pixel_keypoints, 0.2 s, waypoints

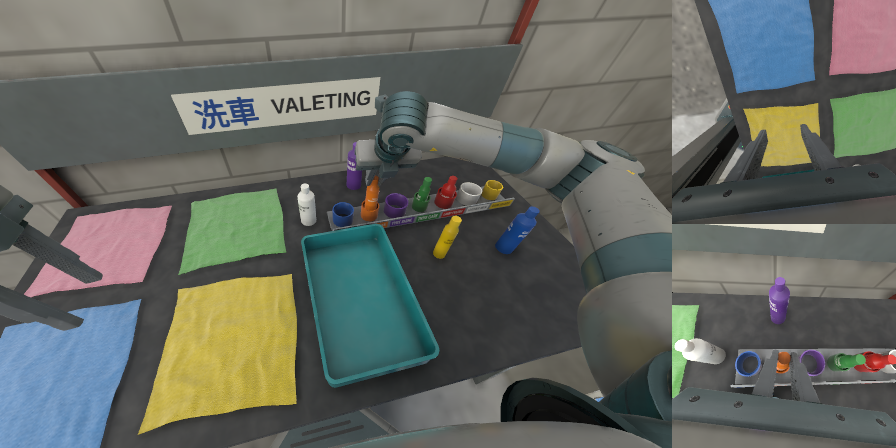R 102 -116 679, -4 21 98, 100 -6 5, 21. L -369 105 370, 14 64 76, -21 -73 65, 61. Base. Head -12 48. Camera 574, 0 -67 -74

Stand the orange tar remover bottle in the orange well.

R547406509531436508543435507 L147538500 B500500500
